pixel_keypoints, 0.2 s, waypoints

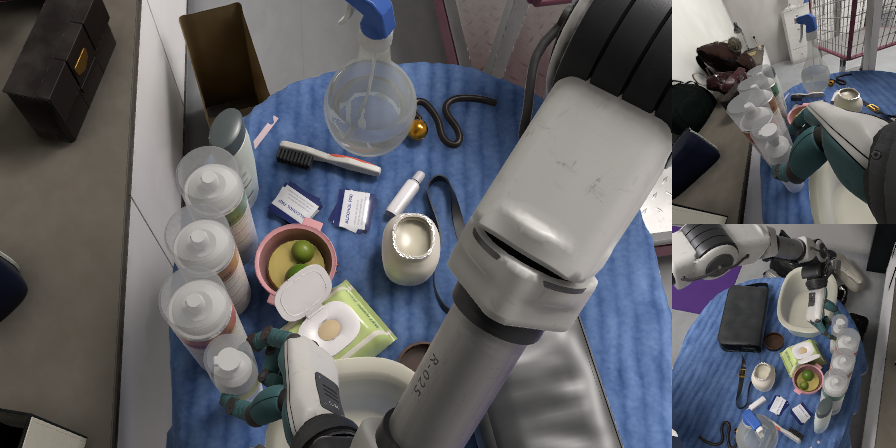R -95 150 746, -71 13 69, 31 -83 47, 21, tips 14 22 124, 17 73 125, 6 44 70, -10 40 62. Camera 880, 0 -39 -92

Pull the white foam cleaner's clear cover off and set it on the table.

R490718505399741505410705498t504531489i503466487m500500497r500500497
